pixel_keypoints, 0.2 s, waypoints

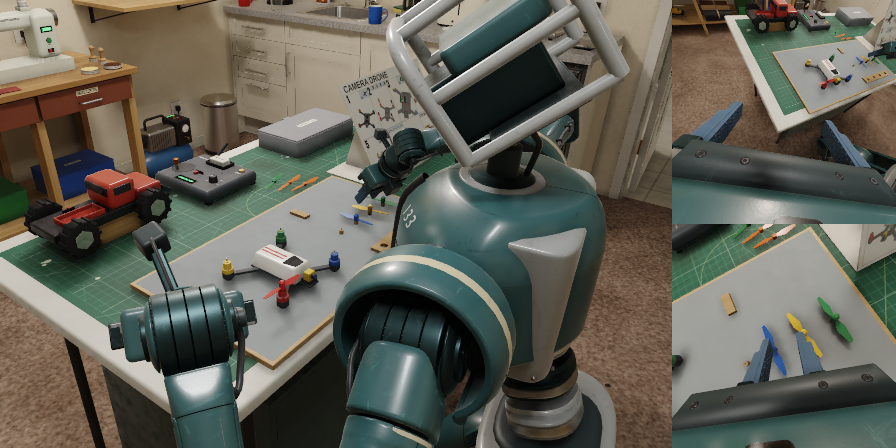R 73 -68 1343, -38 45 81, 79 -29 54, 34. L -171 110 634, -28 14 95, 94 -14 30, 110. Base. Camera 674, 1 -87 -48

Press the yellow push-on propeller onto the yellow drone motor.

R553417513524458518543452514 L351649500405628500287662500 B500500500
